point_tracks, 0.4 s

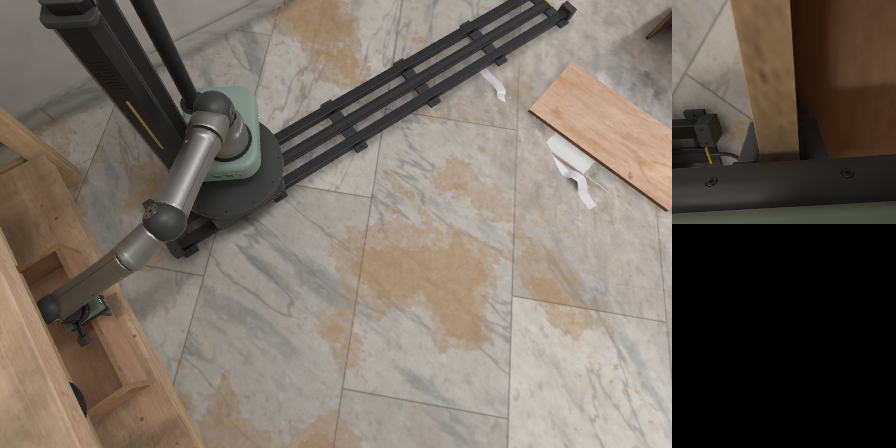R -704 276 1236, 2 29 96, -82 55 -15, 18. Base. Camera 1586, 3 -32 -95
0: (78.0, 311.1, 1.121)
1: (108.1, 310.6, 1.239)
2: (96.8, 317.9, 1.233)
base: (0.000, 0.000, 0.000)

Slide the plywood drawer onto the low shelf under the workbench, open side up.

0: (69.3, 317.8, 1.127)
1: (95.4, 320.2, 1.242)
2: (89.0, 324.1, 1.238)
